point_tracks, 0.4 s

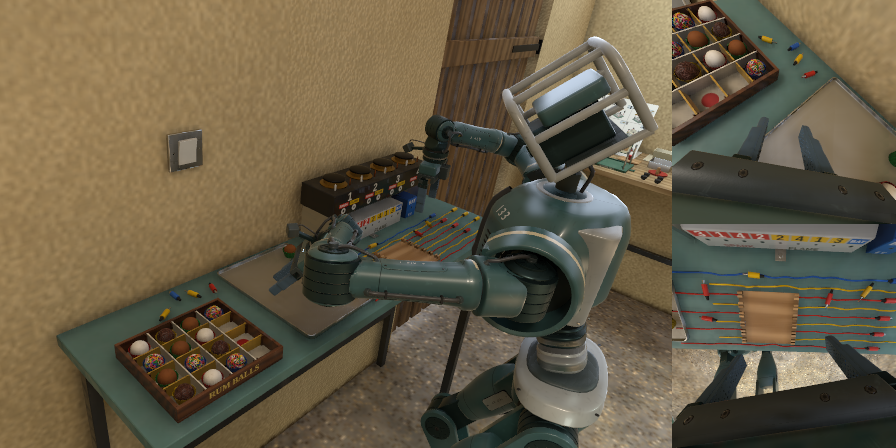R 254 -66 1416, -9 89 45, 45 -37 81, 110. L -135 135 1158, -74 57 35, 7 -46 89, 43. Base. Camera 731, 10 -89 -45
0: (433.0, 159.2, 1.362)
1: (418.1, 207.5, 1.363)
2: (432.1, 192.0, 1.469)
10: (314.4, 253.1, 1.115)
11: (278.8, 274.4, 1.186)
12: (274.1, 289.8, 1.130)
base: (0.000, 0.000, 0.000)

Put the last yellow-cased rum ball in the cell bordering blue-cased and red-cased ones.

0: (433.1, 159.2, 1.362)
1: (418.1, 207.4, 1.363)
2: (432.1, 192.0, 1.469)
10: (360.7, 246.5, 1.163)
11: (324.7, 267.0, 1.236)
12: (321.2, 281.2, 1.180)
